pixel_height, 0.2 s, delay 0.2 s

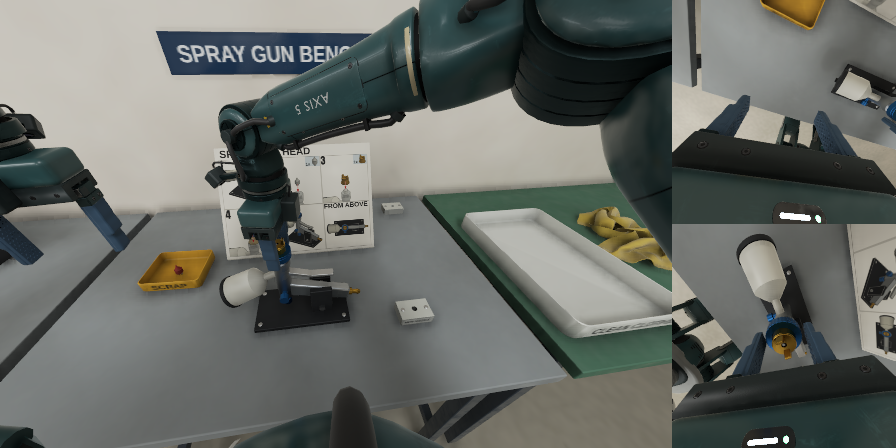R -103 279 295, 0 100 0, 7 0 100, 54. L -345 200 220, 0 100 0, 97 0 24, 91. Base. Camera 457, 0 60 80, 100 0 0

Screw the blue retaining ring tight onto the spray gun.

R278251176499411500500 L073246257 B500500500
